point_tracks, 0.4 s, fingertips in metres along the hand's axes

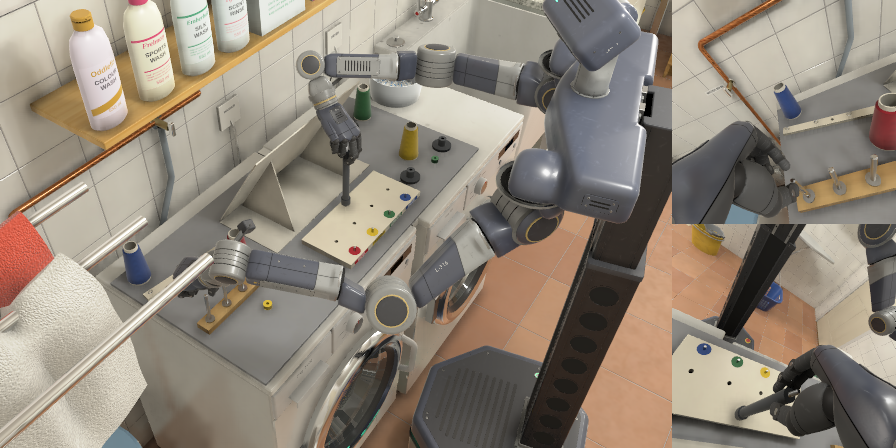R 24 -167 1657, 0 72 70, 65 53 -54, 9, tips 16 36 124, 23 60 125, 5 59 125, -10 43 56, -22 42 51. L -280 136 1432, 4 56 83, 91 33 -26, 8, tips 15 -30 124, 15 -63 126, 6 -44 74, -10 -41 66, -21 -39 60. Base. Camera 1229, 0 -72 -70
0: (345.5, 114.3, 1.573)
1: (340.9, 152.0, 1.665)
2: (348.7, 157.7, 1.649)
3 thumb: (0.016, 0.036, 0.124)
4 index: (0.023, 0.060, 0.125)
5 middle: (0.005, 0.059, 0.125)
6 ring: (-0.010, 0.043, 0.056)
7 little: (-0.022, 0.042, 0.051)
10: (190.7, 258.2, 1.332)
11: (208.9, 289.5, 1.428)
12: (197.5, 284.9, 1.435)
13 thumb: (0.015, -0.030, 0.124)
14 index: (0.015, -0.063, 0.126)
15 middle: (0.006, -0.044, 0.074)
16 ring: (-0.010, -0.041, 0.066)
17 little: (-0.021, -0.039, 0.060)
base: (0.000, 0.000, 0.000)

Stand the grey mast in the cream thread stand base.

0: (345.3, 117.3, 1.578)
1: (342.1, 155.6, 1.668)
2: (347.4, 159.5, 1.657)
3 thumb: (0.016, 0.055, 0.117)
4 index: (0.022, 0.051, 0.122)
5 middle: (0.006, 0.048, 0.120)
7 little: (-0.021, 0.041, 0.052)
10: (190.8, 258.2, 1.332)
11: (208.9, 289.5, 1.428)
12: (197.6, 284.9, 1.435)
14 index: (0.015, -0.063, 0.125)
15 middle: (0.006, -0.043, 0.074)
